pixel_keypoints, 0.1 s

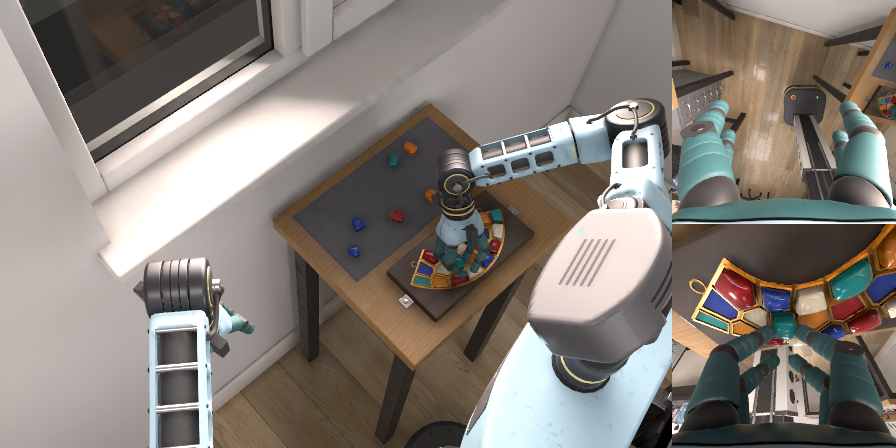R 247 79 1470, 17 77 62, 89 -38 23, 18, tips 18 -16 132, 19 18 131, -19 13 130, -19 -13 130. L -175 179 1016, -2 49 87, 58 -71 41, 112, tips 19 66 131, 19 -66 131, -19 -66 131, -19 66 131. Base. Camera 1366, 2 -49 -87

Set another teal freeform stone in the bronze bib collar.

R619490501619565502628557500t500504499i500493498m500500500r500500500 L357647500 B500500500
